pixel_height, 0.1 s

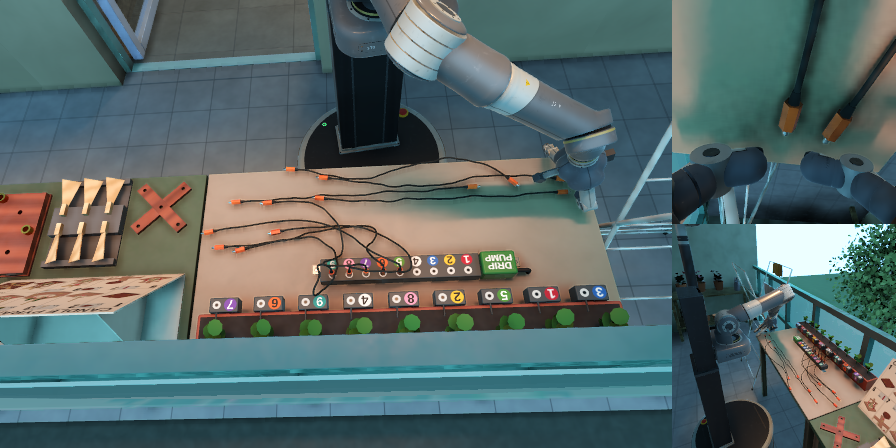R 531 982 530, 34 94 7, -14 -2 99, 23, tips 0 -24 158, 30 125 157, 0 22 160, -30 122 159. Base. Camera 1009, -6 91 41, 100 7 0

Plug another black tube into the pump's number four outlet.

R579188019499514499501t500500500i500500500m500500500r500503497 B500500500
